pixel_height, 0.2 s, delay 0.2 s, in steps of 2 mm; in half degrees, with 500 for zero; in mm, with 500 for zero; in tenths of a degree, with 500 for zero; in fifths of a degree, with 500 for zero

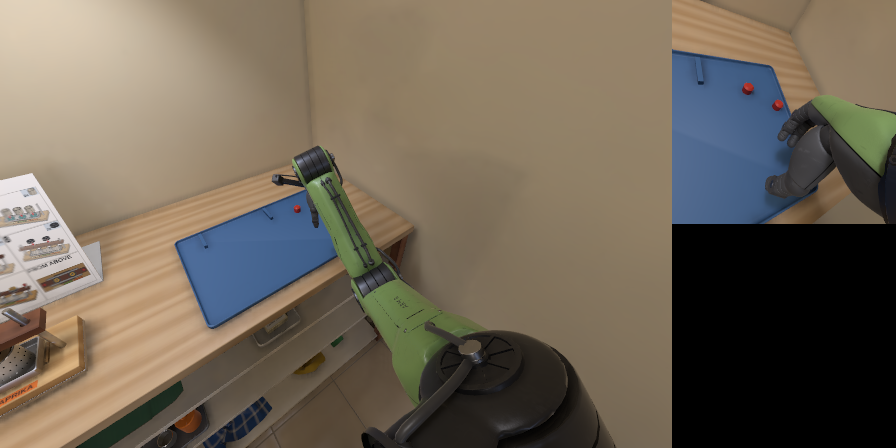R -51 460 557, 0 99 -10, 11 10 99, 50, tips 15 14 124, 24 79 126, 6 79 125, -10 40 66. Base. Head -38 41. Camera 1431, 0 66 75, 100 0 0

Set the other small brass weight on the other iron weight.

R349222462511538498501t500500500i500500500m500501500r500501499 B500500500 E501500
